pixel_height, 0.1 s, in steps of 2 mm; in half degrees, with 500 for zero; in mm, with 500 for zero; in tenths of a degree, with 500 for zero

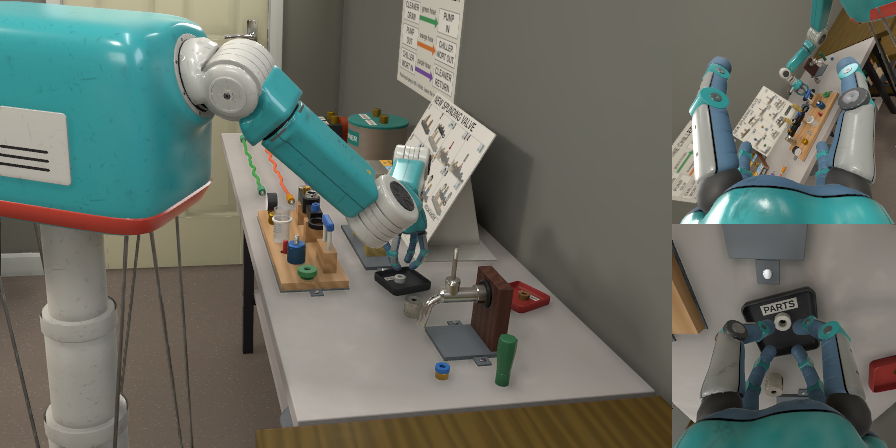R 171 623 1432, 0 100 2, 85 1 -53, 31, tips 0 -22 123, 22 0 123, 0 22 123, -22 0 123. L -472 261 1627, 90 7 -44, -44 4 -90, 126, tips 0 73 123, 73 0 123, 0 -73 123, -73 0 123. Base. Camera 1561, 2 36 93, 100 -5 0

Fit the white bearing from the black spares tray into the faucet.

R400266462500500500489t500506498i492500497m500492497r508500497 B500500500
